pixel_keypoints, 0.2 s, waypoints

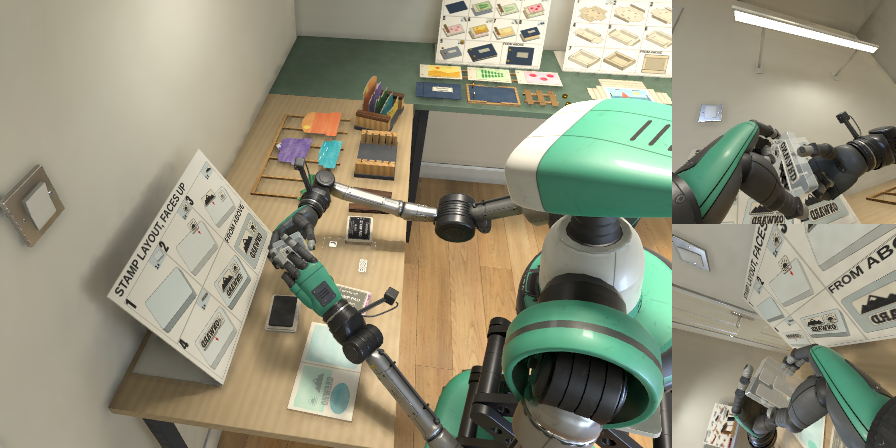R -84 61 973, 24 59 -77, -89 45 7, 56, tips 15 13 124, 24 83 125, 6 84 125, -10 43 56, -22 42 51. L -79 68 962, -51 -38 77, 40 69 61, 72, tips 15 12 123, 15 -106 123, 7 -44 74, -10 -40 66, -21 -39 59. Base. Camera 878, 0 -72 -70

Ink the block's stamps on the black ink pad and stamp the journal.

R450492500472532500446552499t503537490i499479497m499479495r500500500l500500500 L491598483t500501500i500500500m500500500r500500499l500500500 B500500500
